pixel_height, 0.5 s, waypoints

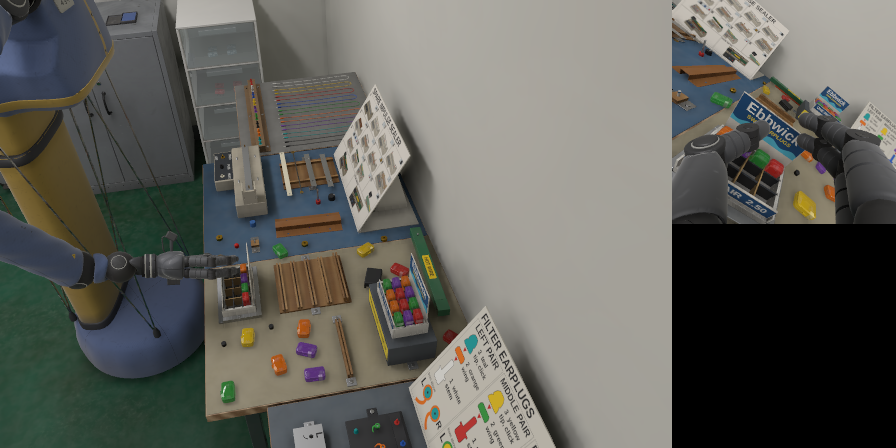R -313 1050 1025, 95 22 24, 32 -54 -78, 36, tips 0 -30 176, 15 28 178, -15 29 178. Base. Camera 1188, -2 67 74, 100 3 0

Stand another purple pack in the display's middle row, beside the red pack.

R236286139439447513501t500499500i500500500m500501500 B500500500
